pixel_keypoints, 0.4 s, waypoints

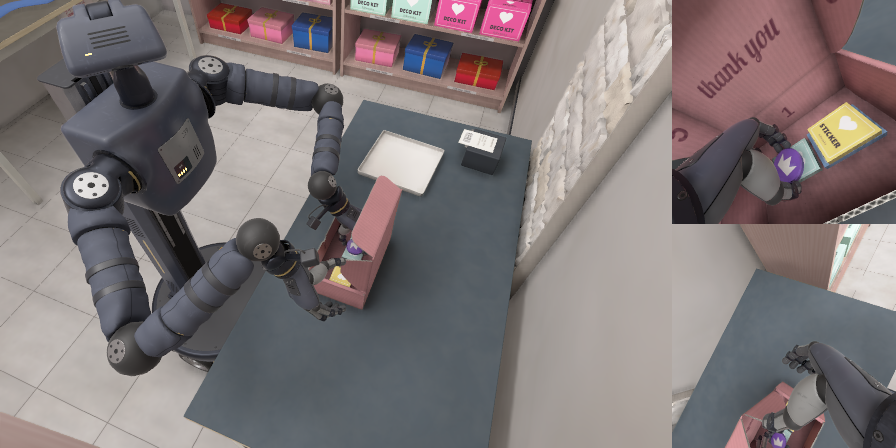R 7 125 828, 68 -4 73, -4 100 9, 81, tips 15 -1 124, 21 95 125, 4 95 125, -13 94 122, -28 95 107. L 58 62 1153, 1 61 79, -93 -29 24, 49, tips 15 -11 124, 24 -74 126, 6 -76 126, -10 -41 59, -21 -40 54. Base. Camera 987, 1 -60 -80

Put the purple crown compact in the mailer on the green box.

R459605500503555500501624500t500500500i500499500m500500500r499499500l500500500 L522486489505520492535534488t500506500i500487500m500489500r500501503l500500501 B500500500
